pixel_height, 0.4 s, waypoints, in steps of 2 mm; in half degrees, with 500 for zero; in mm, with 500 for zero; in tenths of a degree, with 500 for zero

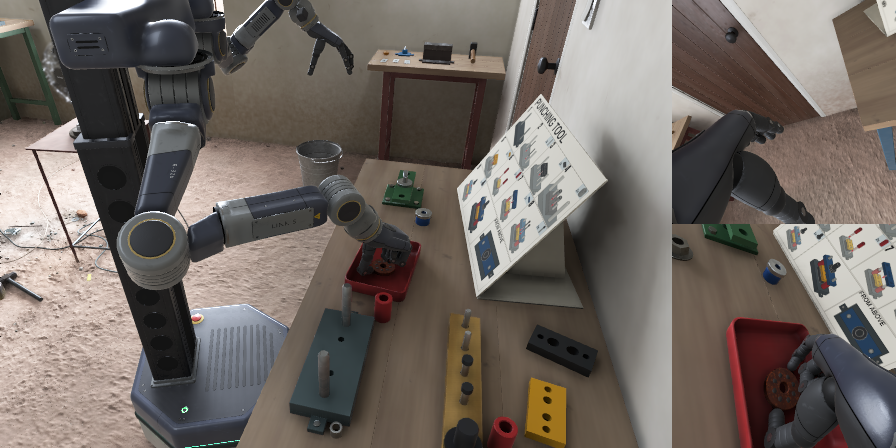R 99 599 733, 0 100 0, 86 0 51, 33, tips 16 14 109, 16 80 110, 6 45 63, -10 43 56, -22 42 51. L -16 373 1381, 0 100 0, -99 0 -16, 96, tips 15 12 123, 21 -106 124, 4 -106 125, -13 -107 122, -28 -104 102. Base. Camera 1425, 0 55 83, 100 0 0

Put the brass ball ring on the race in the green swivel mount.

R384245444500507500501t500499501i499501501m500499509r500496506l501497507 L329070526500500500500 B500500500
